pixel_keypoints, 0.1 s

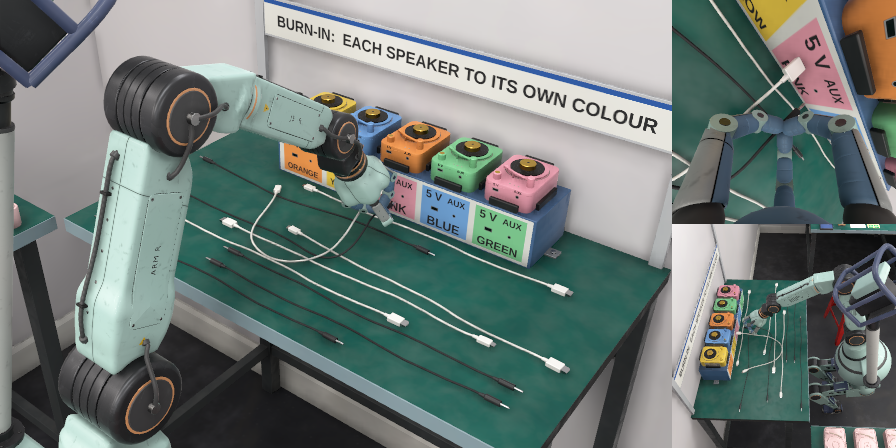R 82 -25 1471, 38 45 81, 92 -8 -39, 1, tips 0 -9 133, 5 3 131, -8 6 133. Base. Camera 828, 1 -84 -54

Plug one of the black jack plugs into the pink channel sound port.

R524427506544477505552476506t500503497i497498499m504496496 B500500500
